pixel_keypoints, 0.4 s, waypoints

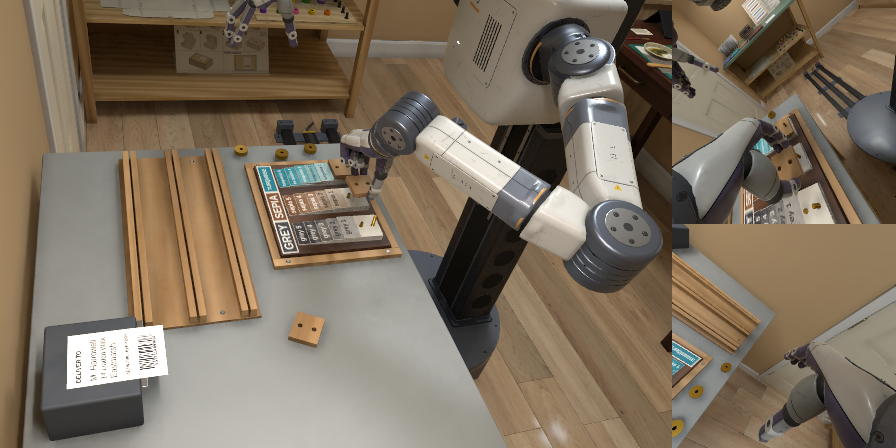R -138 -350 1154, -17 73 67, -94 8 -33, 96, tips 15 -12 123, 21 106 124, 4 106 125, -13 107 122, -28 104 102. L 52 -76 1081, -17 73 66, 32 68 -66, 45, tips 15 -16 124, 24 -75 125, 7 -75 125, -10 -43 56, -22 -42 51. Camera 731, 17 -73 -67

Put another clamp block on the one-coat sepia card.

R433138500 L538347517528442521520416512t501480496i499510498m499510497r500501500l501501501
